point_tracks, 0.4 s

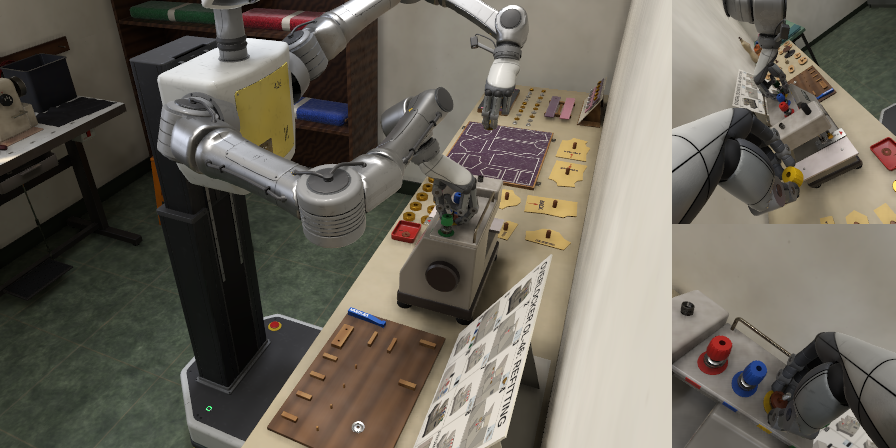R 250 -20 1191, 4 83 55, 90 20 -38, 18, tips 15 32 135, 26 67 136, 7 66 136, -11 43 71. L 384 -254 1379, 4 83 55, 32 -53 78, 13, tips 16 -34 134, 25 -67 135, 7 -61 135, -11 -47 60. Base. Camera 894, -4 -83 -55
0: (456.2, 163.7, 1.124)
1: (443.2, 212.0, 1.198)
2: (460.9, 215.5, 1.184)
3: (0.015, 0.032, 0.135)
4: (0.026, 0.067, 0.136)
5: (0.007, 0.066, 0.136)
6: (-0.011, 0.043, 0.071)
10: (495.7, 72.6, 1.313)
11: (490.8, 117.6, 1.392)
12: (489.4, 122.9, 1.366)
13: (0.016, -0.034, 0.134)
14: (0.025, -0.067, 0.135)
15: (0.007, -0.061, 0.135)
16: (-0.011, -0.047, 0.060)
base: (0.000, 0.000, 0.000)

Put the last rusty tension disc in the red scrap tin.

0: (455.8, 164.7, 1.126)
1: (446.6, 213.7, 1.196)
2: (456.3, 215.6, 1.188)
3: (0.016, 0.044, 0.131)
4: (0.025, 0.059, 0.133)
5: (0.006, 0.061, 0.133)
6: (-0.011, 0.043, 0.068)
10: (495.7, 72.5, 1.313)
11: (490.6, 118.6, 1.387)
12: (489.7, 121.8, 1.372)
13: (0.011, -0.047, 0.131)
14: (0.025, -0.061, 0.133)
15: (0.006, -0.056, 0.133)
